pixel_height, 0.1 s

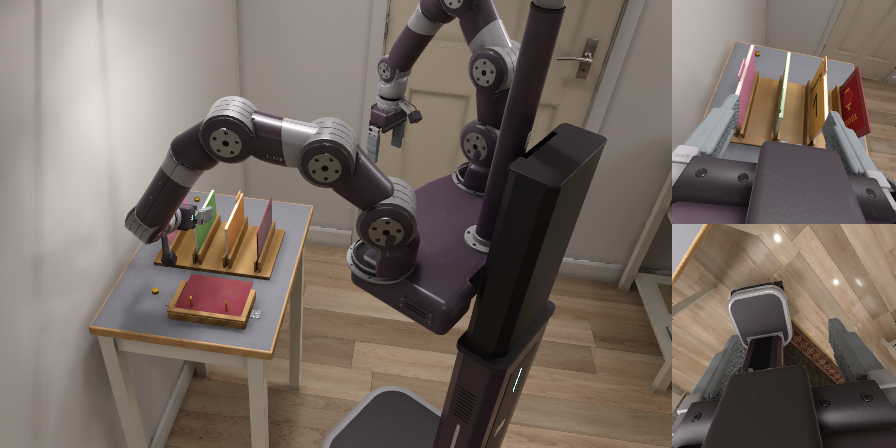R 169 801 1366, 0 100 0, 65 0 76, 94. L -291 822 1096, 11 50 86, 99 1 -13, 94. Base. Camera 1018, 3 61 79, 100 -5 0

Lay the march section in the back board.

R384148217500500500500 L186212190500500500460 B500500500
